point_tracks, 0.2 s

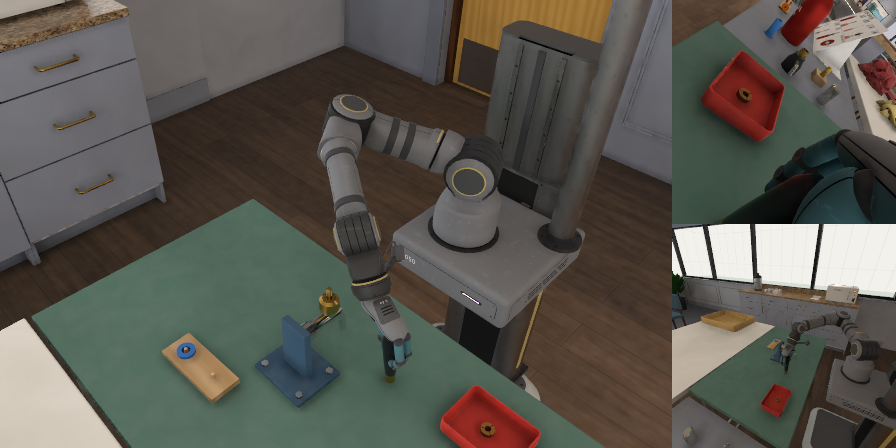R 93 217 1019, 0 77 64, 46 57 -68, 23, tips 13 18 105, 20 55 105, 5 53 106. Base. Camera 899, 0 -77 -64
0: (395.1, 303.5, 0.942)
1: (383.7, 343.4, 1.034)
2: (397.2, 362.0, 1.004)
3: (0.013, 0.018, 0.105)
4: (0.020, 0.055, 0.105)
5: (0.005, 0.053, 0.106)
base: (0.000, 0.000, 0.000)

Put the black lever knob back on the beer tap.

0: (393.8, 280.3, 0.916)
1: (384.3, 327.3, 1.001)
2: (393.9, 337.6, 0.985)
3: (0.014, 0.037, 0.099)
4: (0.019, 0.046, 0.103)
5: (0.005, 0.046, 0.102)
